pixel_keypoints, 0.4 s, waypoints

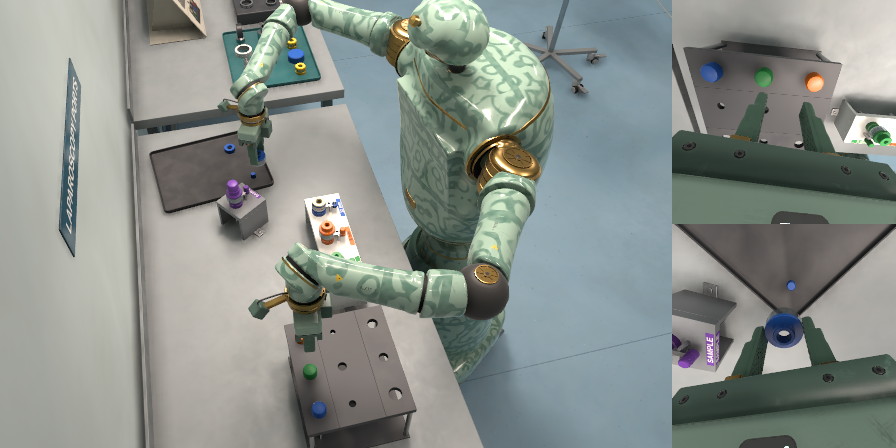R -211 -187 1653, 0 66 76, 22 -74 64, 42. L -52 209 1163, 1 65 76, -11 -76 65, 40. Base. Camera 1254, 0 -65 -76

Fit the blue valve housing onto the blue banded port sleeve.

R446361441451425446447405443 L469611500 B500500500
